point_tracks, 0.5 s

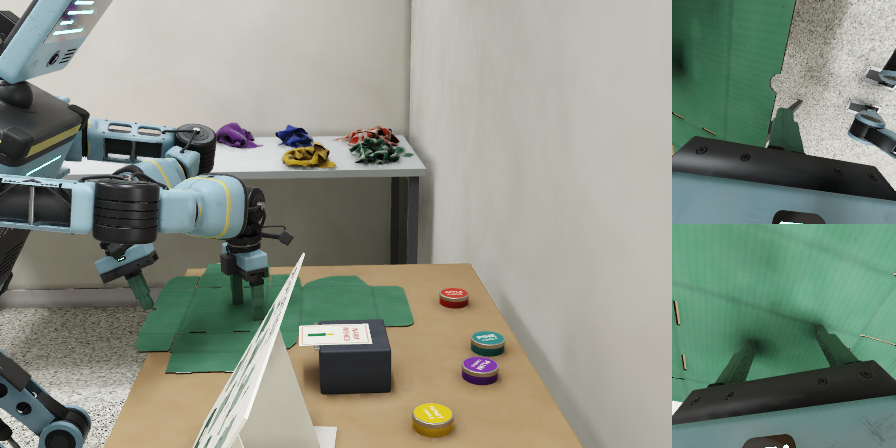R -174 162 1481, 2 96 28, 52 23 -82, 83. L -387 162 1539, 38 91 17, -92 37 8, 0. Base. Camera 582, -1 -96 -28
0: (243.2, 247.3, 1.447)
1: (235.8, 296.9, 1.523)
2: (258.0, 313.8, 1.438)
10: (121.0, 249.2, 1.519)
11: (141.8, 303.8, 1.540)
12: (150.6, 300.2, 1.538)
base: (0.000, 0.000, 0.000)

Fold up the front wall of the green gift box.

0: (242.2, 254.0, 1.451)
1: (234.5, 303.2, 1.527)
2: (256.3, 320.5, 1.441)
10: (130.1, 248.0, 1.519)
11: (150.8, 302.6, 1.541)
12: (159.6, 299.1, 1.539)
